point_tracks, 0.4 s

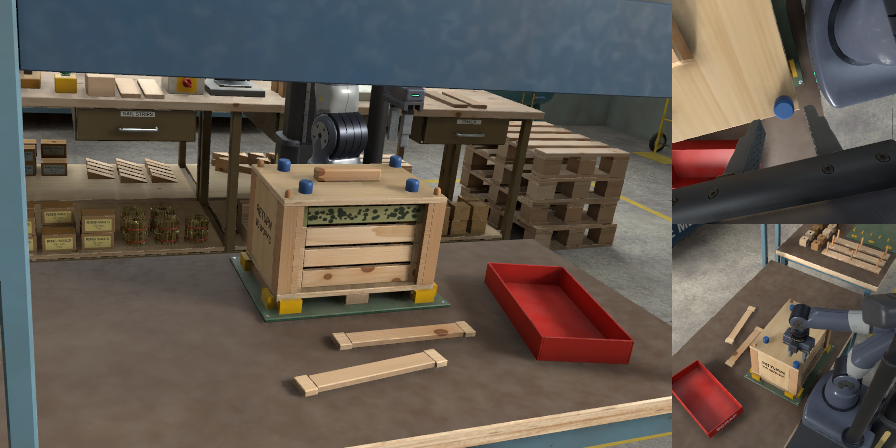R 137 -191 1582, -10 93 34, -36 -36 86, 46. Base. Camera 635, 10 -93 -34
0: (404.0, 83.0, 1.541)
1: (403.1, 140.9, 1.554)
2: (390.3, 133.3, 1.611)
base: (0.000, 0.000, 0.000)

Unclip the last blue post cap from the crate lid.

0: (402.5, 98.8, 1.553)
1: (401.7, 156.0, 1.566)
2: (389.0, 148.0, 1.623)
